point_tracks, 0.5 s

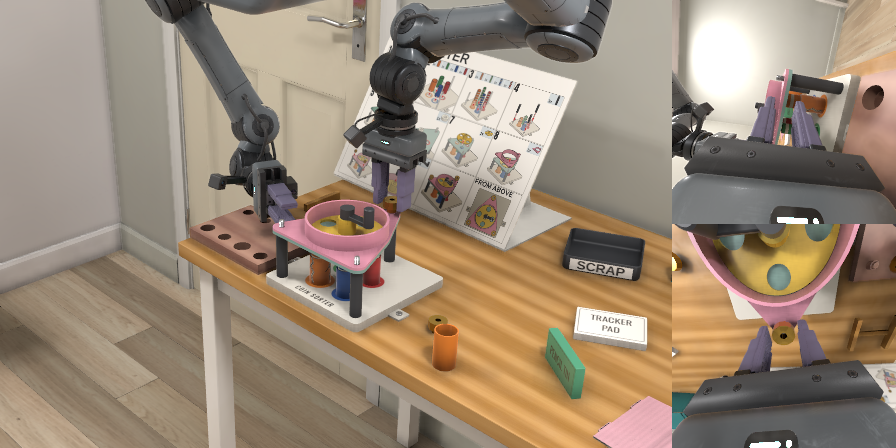R 93 -42 1567, -2 89 45, -77 -30 56, 38. L -81 -18 1578, 36 42 -83, -1 89 45, 26. Base. Camera 770, 2 -90 -44
0: (394.3, 130.0, 1.513)
1: (405.3, 202.6, 1.551)
2: (377.3, 192.9, 1.583)
10: (265.0, 184.6, 1.678)
11: (286.6, 224.5, 1.589)
12: (286.3, 199.9, 1.568)
base: (0.000, 0.000, 0.000)

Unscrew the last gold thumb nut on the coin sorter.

0: (394.2, 130.0, 1.513)
1: (395.9, 199.4, 1.561)
2: (386.2, 196.1, 1.573)
